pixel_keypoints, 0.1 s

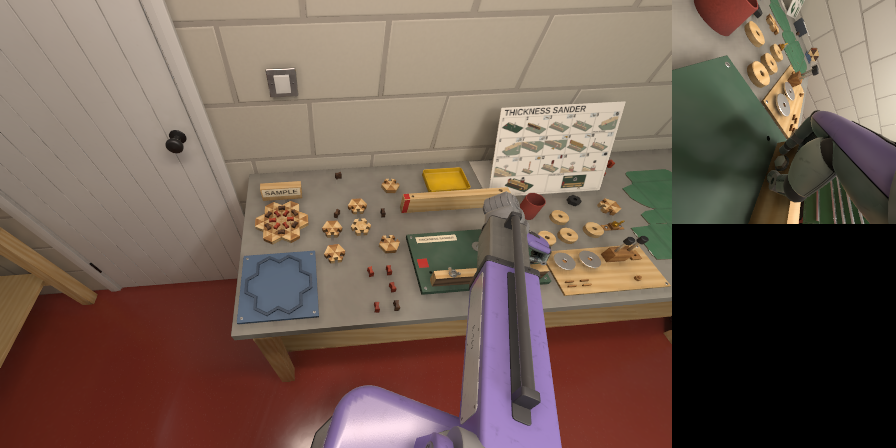R 544 117 895, 8 87 49, 100 -7 -3, 12, tips 15 25 122, 16 67 123, 6 36 87, -8 31 78, -18 32 70. Base. Camera 831, 0 -60 -80

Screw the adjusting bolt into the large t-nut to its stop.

R704506500684559497691559501t500502500i500501500m500501500r500500499l500500501 B500500500
